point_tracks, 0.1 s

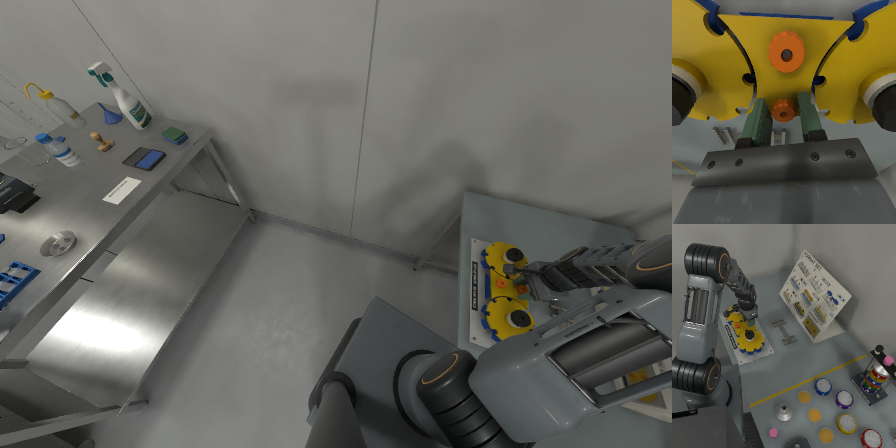R 559 194 666, -1 52 86, 9 -85 51, 35. Base. Camera 1600, 0 -52 -86
0: (557.8, 275.6, 0.563)
1: (526.3, 297.7, 0.652)
2: (520.1, 279.2, 0.680)
base: (0.000, 0.000, 0.000)

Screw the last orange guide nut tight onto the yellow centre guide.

0: (557.6, 275.3, 0.564)
1: (527.0, 294.4, 0.657)
2: (519.2, 282.1, 0.676)
